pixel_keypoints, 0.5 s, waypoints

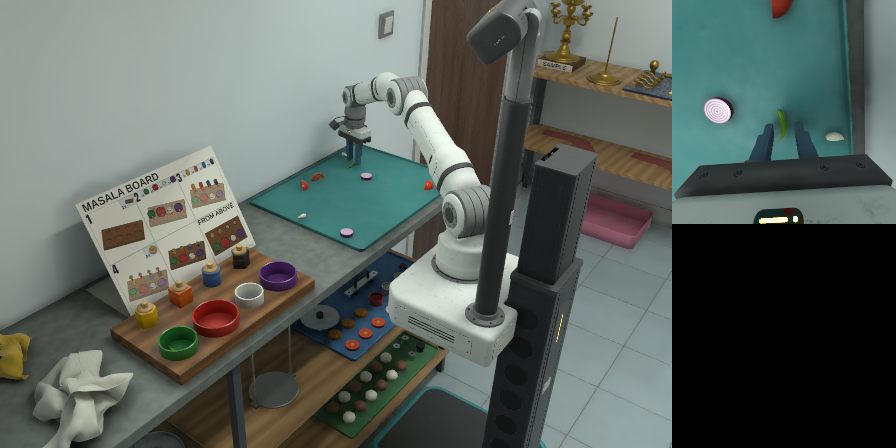R 61 -223 2319, -1 86 52, -68 -39 63, 29. Base. Camera 1043, 1 -86 -52

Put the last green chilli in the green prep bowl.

R518358503521410505513405502 B500500500
